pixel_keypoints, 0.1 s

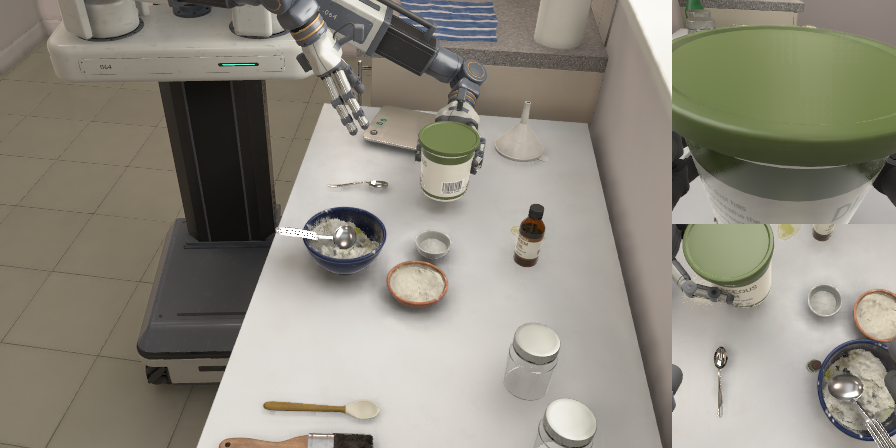R 39 -217 1197, 53 69 49, -5 60 -80, 126, tips 0 -75 146, 12 74 147, -12 74 147. L 228 -132 1348, -28 79 -54, -96 -18 23, 95, tips 0 57 146, 12 -55 147, -12 -54 147. Camera 872, -1 -77 -64

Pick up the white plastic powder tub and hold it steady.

R517235519547288520550344523 L611343498570394502617410499t500486501i500512501m500511501
